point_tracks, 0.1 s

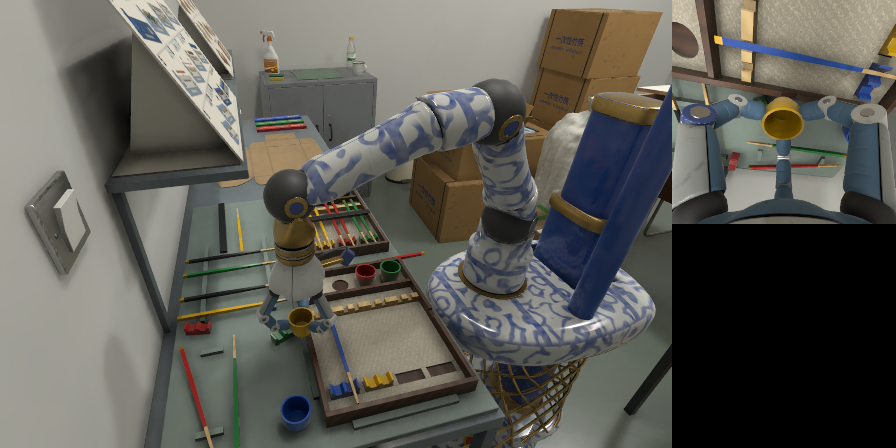R -61 173 644, 1 84 54, -8 54 -84, 40, tips 0 -30 133, 24 13 133, -24 13 133. Base. Camera 569, 0 -84 -54
0: (295.7, 268.6, 0.579)
1: (302.7, 309.1, 0.669)
2: (297.2, 335.3, 0.619)
3: (0.000, -0.030, 0.133)
4: (0.024, 0.013, 0.133)
5: (-0.024, 0.013, 0.133)
base: (0.000, 0.000, 0.000)

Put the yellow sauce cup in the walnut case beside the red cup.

0: (311.9, 245.3, 0.620)
1: (317.2, 288.7, 0.704)
2: (312.9, 305.9, 0.667)
3: (0.000, -0.025, 0.131)
4: (0.016, 0.009, 0.129)
5: (-0.015, 0.009, 0.129)
